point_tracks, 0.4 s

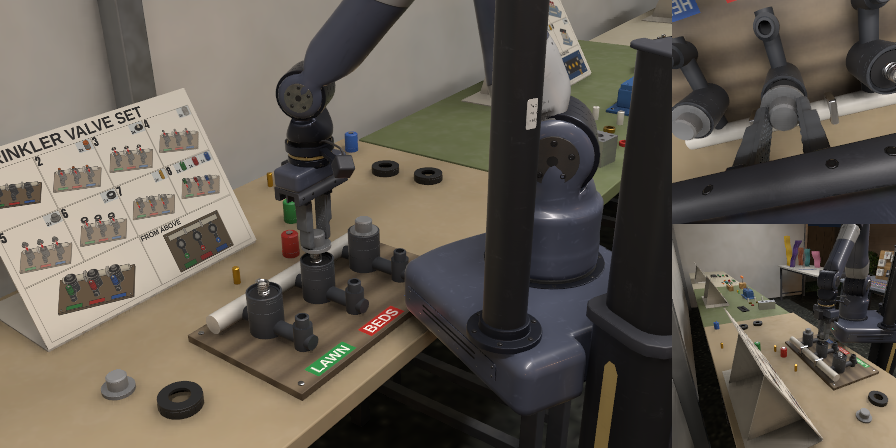R -31 16 1161, 5 89 45, -62 38 -69, 27. Base. Camera 646, -5 -89 -44
0: (309.5, 159.1, 1.107)
1: (324.2, 227.7, 1.177)
2: (304.2, 239.7, 1.144)
base: (0.000, 0.000, 0.000)

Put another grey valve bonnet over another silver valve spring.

0: (309.7, 172.3, 1.116)
1: (322.6, 240.6, 1.183)
2: (306.1, 250.8, 1.156)
